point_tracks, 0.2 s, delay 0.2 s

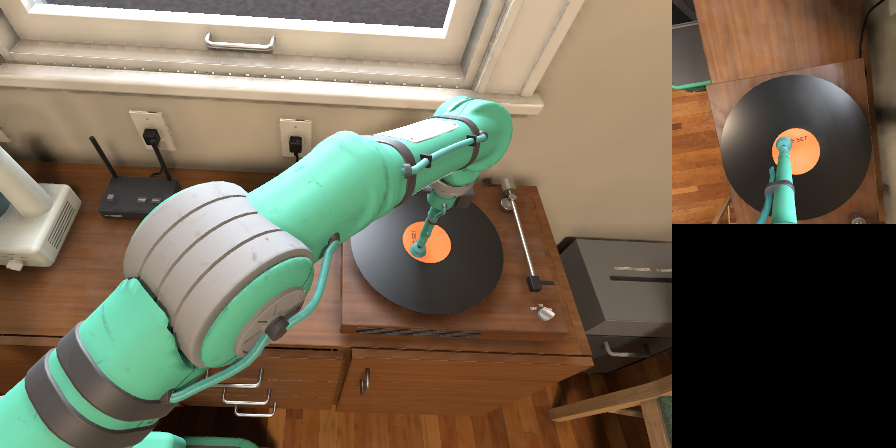R 160 51 780, -5 56 83, 2 -83 56, 0. Camera 753, 5 -55 -83
0: (432.6, 213.9, 0.680)
1: (417.6, 253.8, 0.774)
2: (416.6, 244.9, 0.785)

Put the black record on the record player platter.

0: (430.7, 214.1, 0.683)
1: (416.2, 253.7, 0.777)
2: (415.3, 244.8, 0.788)
